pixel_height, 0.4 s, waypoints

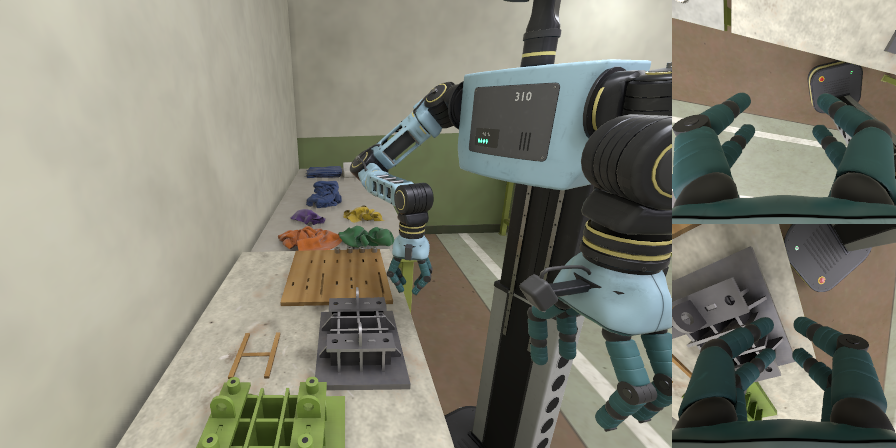R 167 431 721, 0 100 0, 94 0 -33, 18, tips 18 -17 131, 19 17 131, -19 17 131, -19 -17 131. L 245 272 263, 0 100 0, -20 0 98, 63, tips 19 39 131, 19 -40 131, -19 -40 131, -19 40 131. Base. Camera 583, -1 35 94, 100 3 0

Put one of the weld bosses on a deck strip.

R405279161500500500515t500492500i500509500m500509500r500491500 L585377311500500501499t500500500i500499500m500499500r500500500 B500501499
